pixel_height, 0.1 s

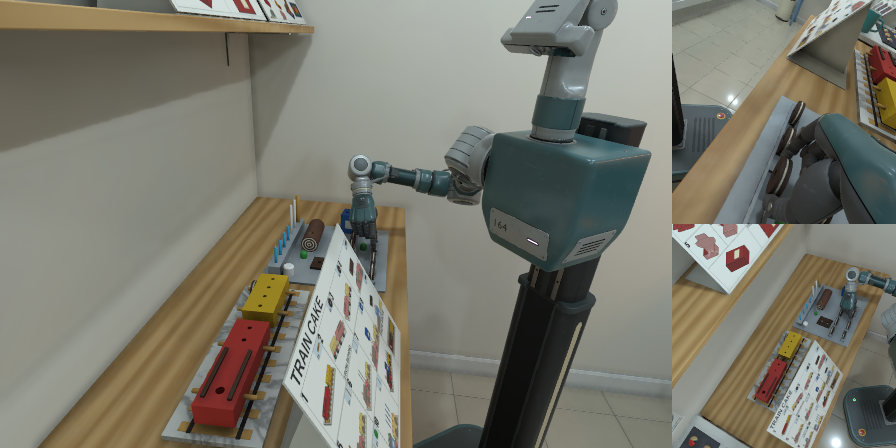R 128 556 1065, 24 97 -4, -14 0 -99, 25, tips 15 19 124, 15 74 125, 6 45 63, -10 43 56, -22 42 51. Base. Camera 615, 1 43 90, 100 -3 0

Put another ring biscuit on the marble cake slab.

R368234086497500500485t501512498i501488498m500500500r500500500l501499501 B500500500
